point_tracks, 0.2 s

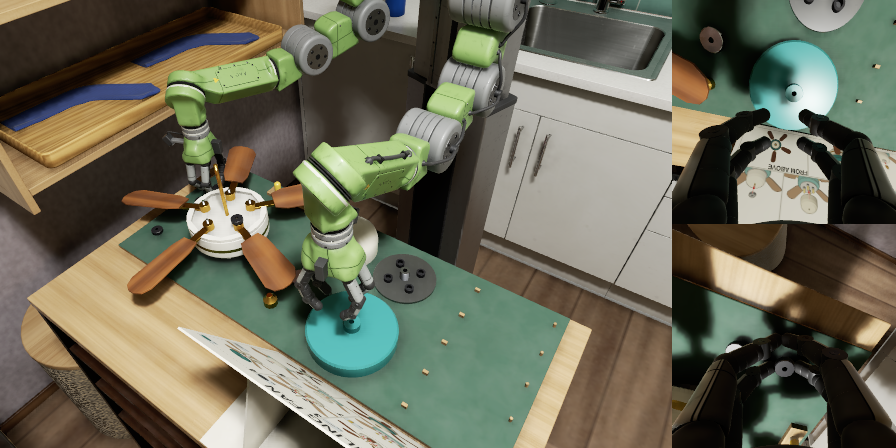R -309 -97 1214, 3 72 69, 22 -68 70, 0, tips 19 -9 146, 18 4 146, -18 19 147, -18 -18 146. L -1 124 806, 3 72 69, 91 26 -31, 31, tips 19 23 146, 18 -24 147, -18 -23 146, -18 24 147. Base. Camera 786, -3 -72 -69
0: (198.8, 143.2, 1.131)
1: (207.8, 186.4, 1.207)
2: (211.1, 181.3, 1.221)
3: (0.019, -0.009, 0.146)
4: (0.018, 0.004, 0.146)
5: (-0.018, 0.019, 0.147)
6: (-0.018, -0.018, 0.146)
10: (332.0, 248.5, 0.724)
11: (348.7, 303.8, 0.798)
12: (320.3, 294.2, 0.814)
13: (0.019, 0.023, 0.146)
14: (0.018, -0.024, 0.147)
15: (-0.018, -0.023, 0.146)
16: (-0.018, 0.024, 0.147)
base: (0.000, 0.000, 0.000)

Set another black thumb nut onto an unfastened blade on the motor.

0: (198.5, 142.1, 1.129)
1: (207.6, 185.4, 1.205)
2: (210.9, 180.4, 1.219)
3: (0.019, -0.006, 0.145)
4: (0.018, 0.000, 0.145)
5: (-0.018, 0.013, 0.145)
6: (-0.018, -0.013, 0.145)
10: (331.9, 248.5, 0.724)
11: (348.8, 303.8, 0.798)
12: (320.2, 294.2, 0.814)
14: (0.018, -0.023, 0.147)
16: (-0.018, 0.024, 0.146)
